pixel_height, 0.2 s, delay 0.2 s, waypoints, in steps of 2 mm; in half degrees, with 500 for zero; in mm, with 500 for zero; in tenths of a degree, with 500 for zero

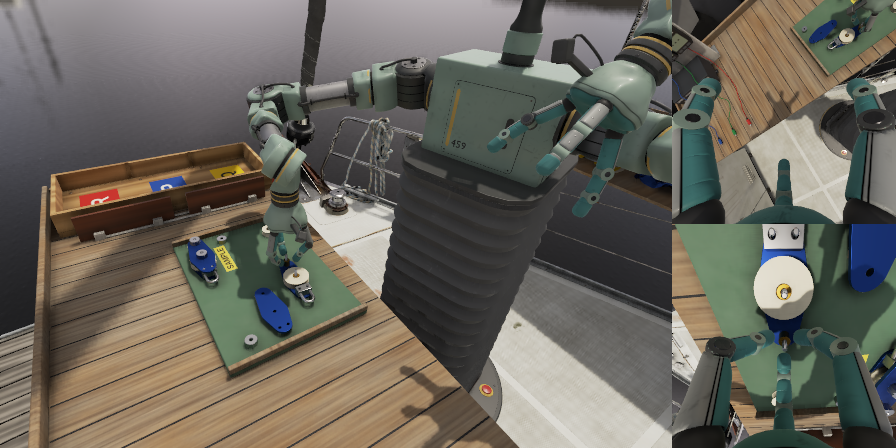R -90 562 674, -1 100 -1, -100 -1 5, 26, tips 0 -21 146, 19 10 146, -18 10 146. L 279 209 440, -56 81 -19, -40 -7 91, 142, tips 0 82 147, 71 -41 147, -71 -41 147. Base. Camera 1465, 3 57 82, 100 -5 0

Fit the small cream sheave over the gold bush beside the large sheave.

R270214471499501500544t500478501i519511501m480511501 L540171628500500500500 B500500500
